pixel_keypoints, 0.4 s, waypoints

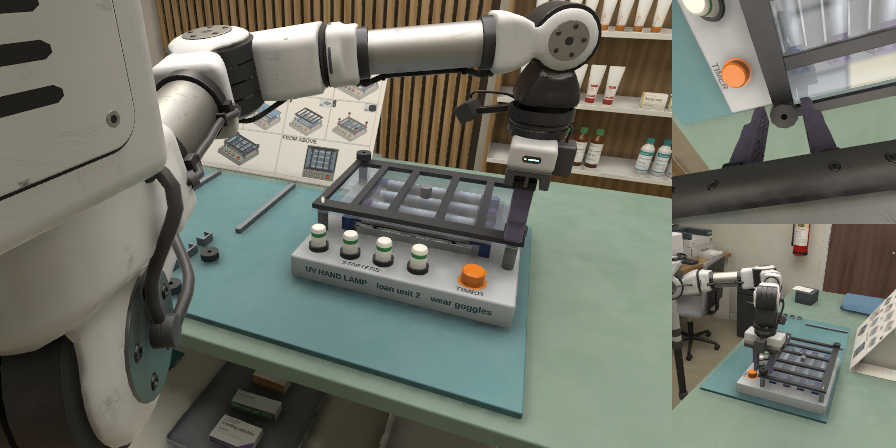R 230 0 583, -1 88 48, 39 -44 81, 35. Base. Camera 394, 1 -88 -48

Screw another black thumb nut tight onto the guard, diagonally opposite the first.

R698363497696512501661486495 B500500500
